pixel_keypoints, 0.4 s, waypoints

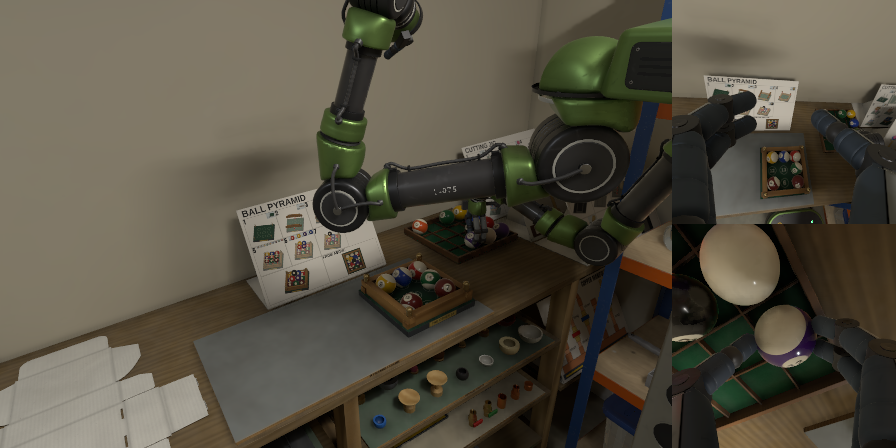R 464 39 1440, 8 90 42, 9 42 -90, 46, tips 0 -31 145, 12 31 146, -12 32 147. L 78 -336 859, -23 15 96, 91 -33 26, 47, tips 0 33 145, 12 -32 147, -12 -32 146. Base. Camera 741, -8 -90 -43

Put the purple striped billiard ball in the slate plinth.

R636435464631482461637491468t500525491i500476493m500479494 L559196499553243500522255499t500500500i500500500m500499500 B500500500
